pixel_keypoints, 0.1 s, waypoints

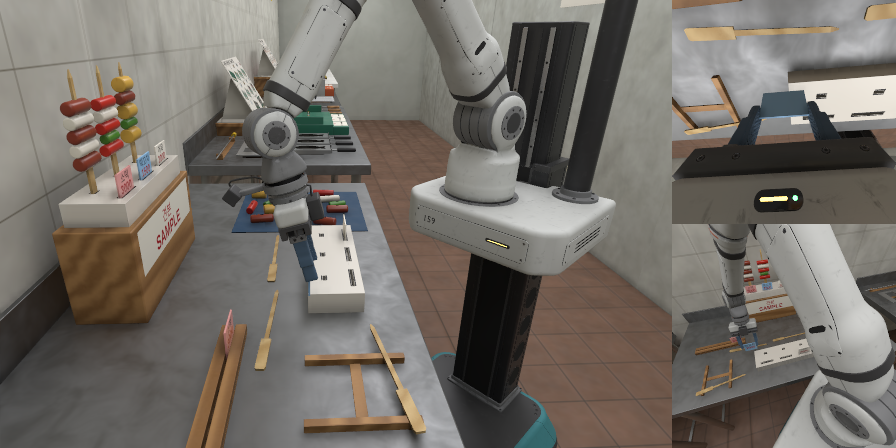R -43 65 732, 24 89 38, -6 -38 92, 59. Base. Camera 451, 1 -92 -39

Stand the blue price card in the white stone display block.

R473434591491537597490513579 B501500500
